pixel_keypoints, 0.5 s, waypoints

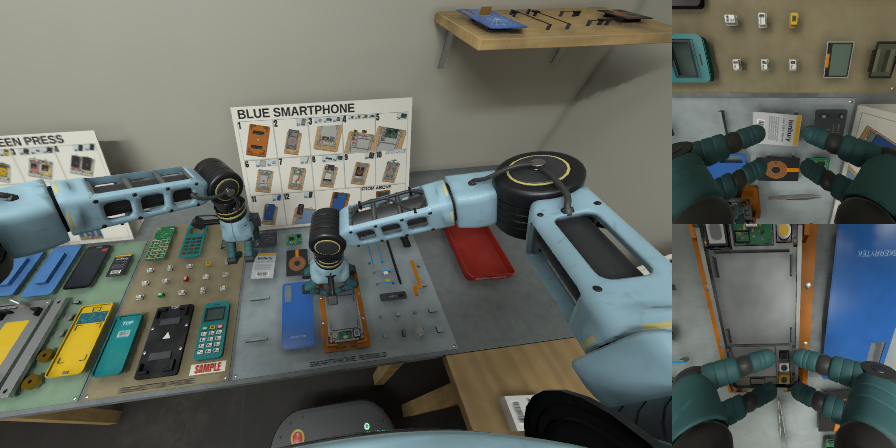R -14 157 620, 0 64 77, -99 8 -7, 13, tips 19 -14 109, 19 15 109, -19 14 109, -19 -14 109. L -216 63 632, 0 64 77, -11 -76 64, 31, tips 19 23 109, 19 -24 109, -19 -24 109, -19 24 109. Base. Head -8 50. Camera 600, 0 -64 -77

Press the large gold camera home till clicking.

R496535546502573539491575539t500500501i500500500m500500500r500500500 L399489499415526496413547503t500500500i500500500m500500500r500500500 B500500500 E500497
